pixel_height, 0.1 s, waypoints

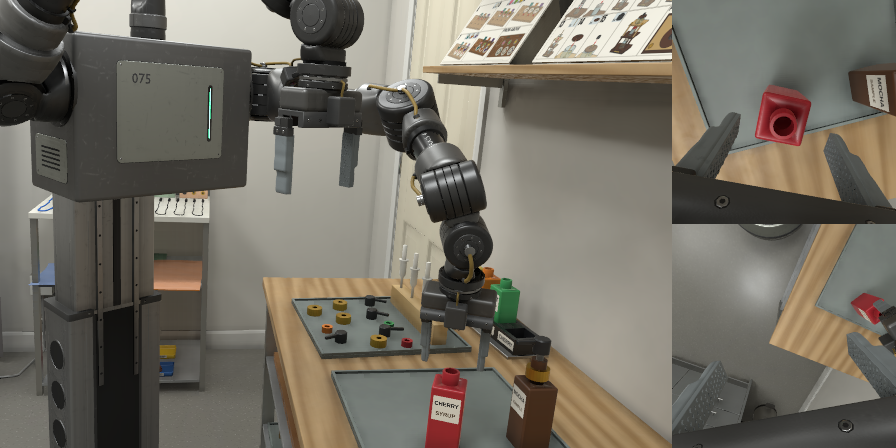R -17 135 838, 0 100 0, 68 0 74, 110. L 219 423 947, 5 99 16, 96 -1 -28, 78. Base. Camera 598, 2 22 97, 100 -7 0

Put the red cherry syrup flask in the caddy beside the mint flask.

R315180463 L450371146500500500500 B500500500
